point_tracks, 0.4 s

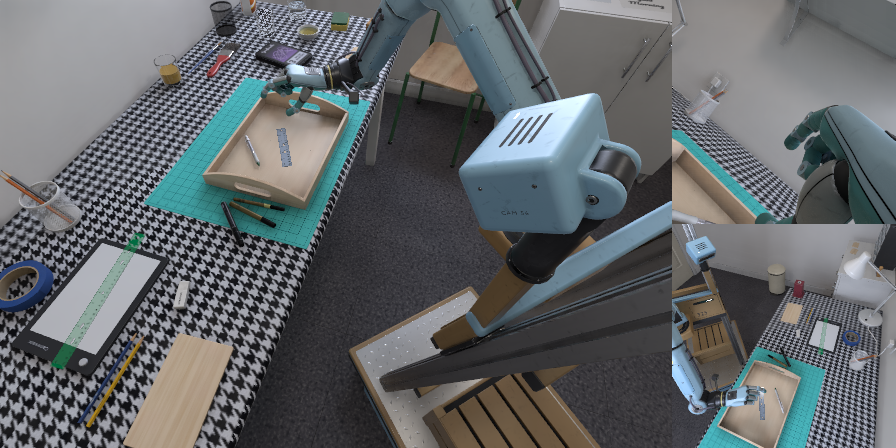R -152 -311 935, -73 51 46, -66 -32 -68, 45, tips 14 6 121, 15 88 122, 6 43 74, -10 40 66, -21 39 59. Camera 729, 0 -58 -81
0: (308.3, 69.9, 0.880)
1: (285.8, 109.4, 0.957)
2: (266.4, 95.6, 0.913)
3: (0.014, 0.006, 0.121)
4: (0.015, 0.088, 0.122)
5: (0.006, 0.043, 0.074)
6: (-0.010, 0.040, 0.066)
7: (-0.021, 0.039, 0.059)

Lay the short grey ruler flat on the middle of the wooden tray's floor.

done
